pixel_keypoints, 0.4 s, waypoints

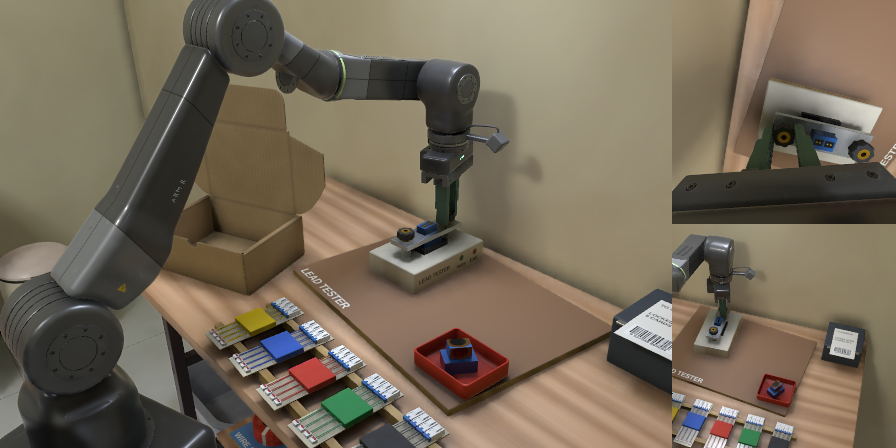R 192 -19 1117, 5 90 44, -53 40 -75, 25. Camera 573, -5 -90 -43

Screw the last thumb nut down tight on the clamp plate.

R612385500624479489595486510
